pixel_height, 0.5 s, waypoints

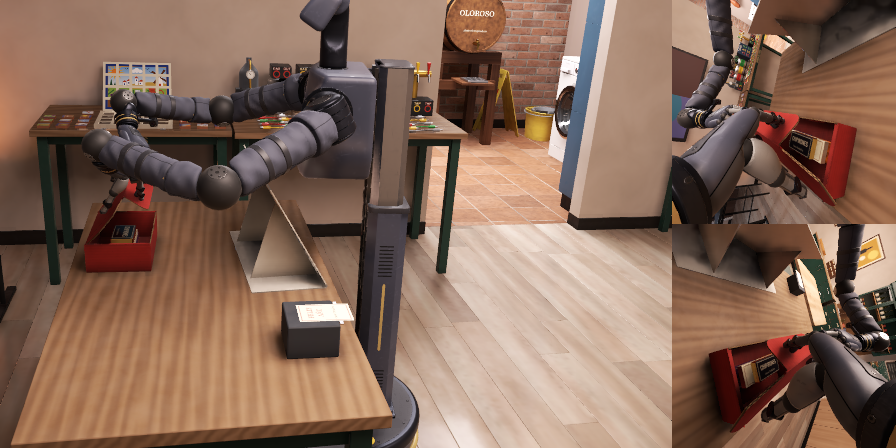R -536 603 1937, -21 92 -34, 75 -7 -66, 96, tips 15 -11 123, 24 105 124, 7 105 125, -10 40 66, -22 39 60. L -501 604 1717, -30 92 26, -51 7 -86, 96, tips 15 12 123, 24 -105 124, 7 -106 125, -10 -40 66, -21 -39 60. Base. Camera 790, 2 35 94, 100 -5 0

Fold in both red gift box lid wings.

R120172195500513500500t500500500m500500500r500501499l500500500 L110198193499486500500t500500500i500501500m499502501r500500499l500500500
